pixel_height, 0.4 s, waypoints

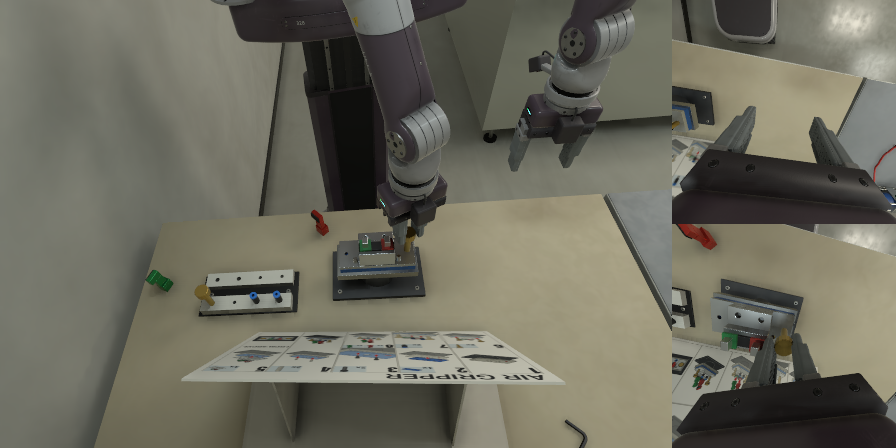R 66 570 385, 0 100 0, 92 0 39, 25. L 301 527 489, 0 100 -1, 100 0 0, 76. Base. Camera 719, -8 81 58, 99 10 0

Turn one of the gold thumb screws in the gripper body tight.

R408230150500603501475 L539159192500499500500 B500500500
